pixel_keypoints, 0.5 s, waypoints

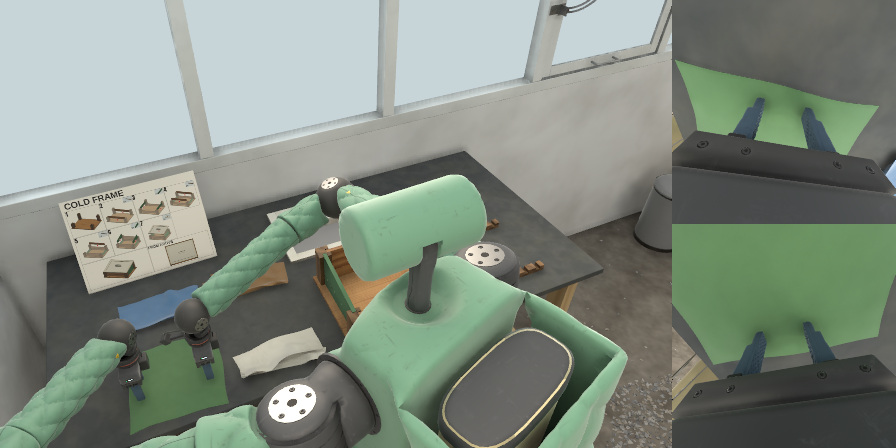R -354 392 1462, 3 77 63, -34 -59 74, 53. L -526 435 1418, 3 77 64, -33 -59 73, 53. Base. Camera 1235, -3 -77 -63

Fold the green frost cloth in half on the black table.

R364670501374725503371697499 L292700501303727499305756503 B500500500
